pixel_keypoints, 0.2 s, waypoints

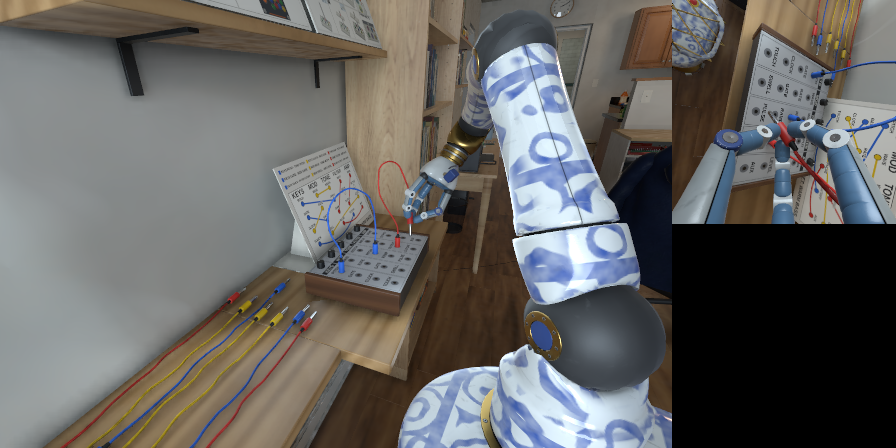R 185 -22 779, -52 83 20, -70 -55 45, 12, tips 0 -13 146, 13 6 146, -13 5 146. Base. Camera 459, -4 -92 -39

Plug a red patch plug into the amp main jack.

R598414586572471612565465593t500501499i497501499m503500499 B500500500
